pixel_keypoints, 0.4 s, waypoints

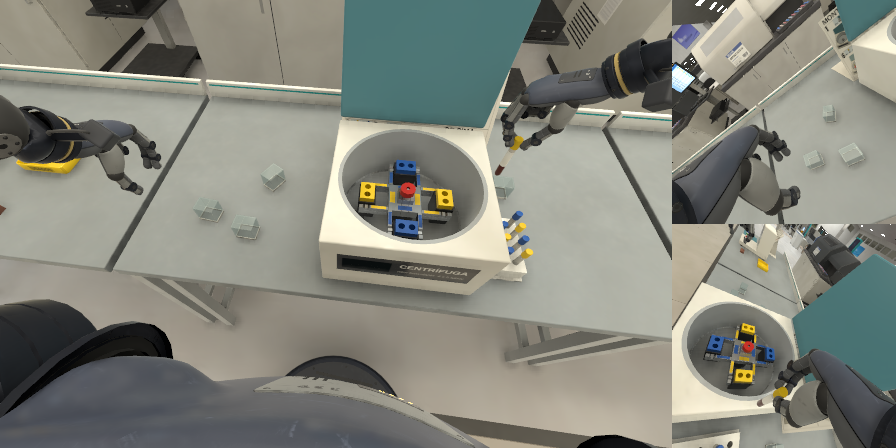R 329 -148 511, 0 53 85, -81 -49 31, 7, tips 15 37 123, 23 59 125, 6 59 124, -10 42 56, -22 42 51. L -342 -87 508, 0 52 85, -6 85 -52, 44, tips 15 -17 124, 24 -76 126, 7 -76 125, -10 -40 66, -21 -39 59. Base. Camera 665, 0 -53 -85

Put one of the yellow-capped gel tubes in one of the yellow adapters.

R617288572599381560589374555t500510497i499495498m500494498r500500500l501500500 L260341501302444504315408498t500500500i500500500m500501500r500500500l501500500 B500500500
